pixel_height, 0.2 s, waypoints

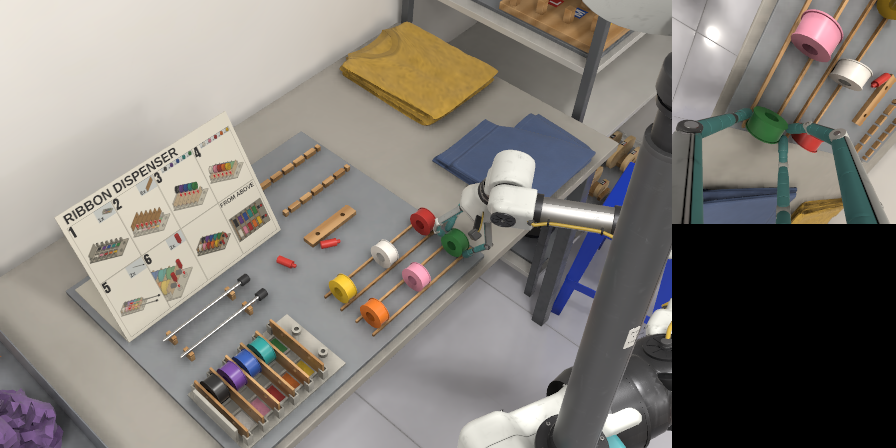R 237 1392 1206, -31 90 30, -65 -43 63, 42, tips 0 -61 200, 9 5 199, -10 4 200. Base. Camera 1449, 0 75 66, 100 0 0

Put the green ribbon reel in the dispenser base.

R440213127500500500486t500510500i499494499m500494499 B500500500
